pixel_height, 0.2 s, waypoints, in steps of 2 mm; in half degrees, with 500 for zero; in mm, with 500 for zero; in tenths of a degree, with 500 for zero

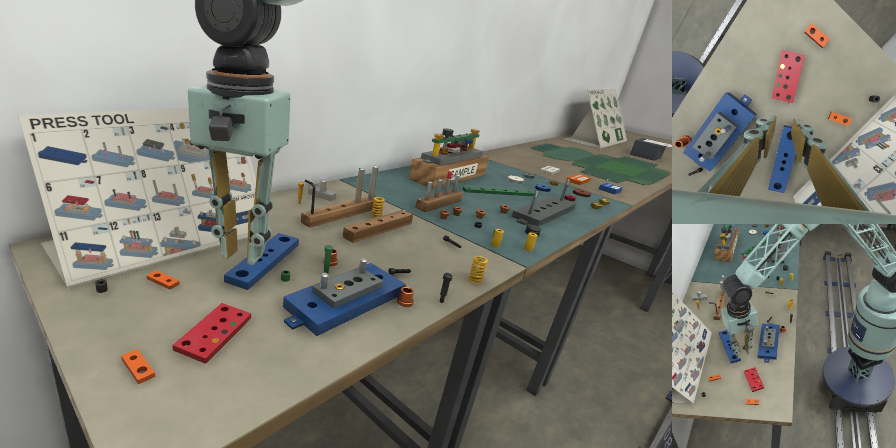R -116 338 618, 2 100 0, -96 2 29, 33. Base. Camera 1292, 4 42 91, 99 -10 0

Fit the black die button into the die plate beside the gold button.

R198245473500474503499 B500500500
